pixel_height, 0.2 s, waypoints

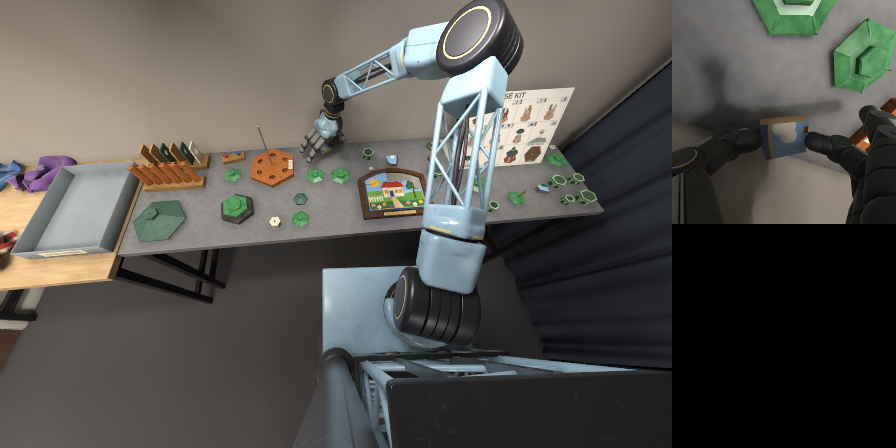R -54 753 775, -21 98 3, -81 -15 -57, 46, tips 0 -36 159, 30 97 176, 0 33 161, -30 97 175. Base. Head -2 63. Camera 803, 0 89 45, 100 0 0

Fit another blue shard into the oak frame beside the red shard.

R324147064499500500485t500502500i500501500m500496498r500500500 B500500500 E501500
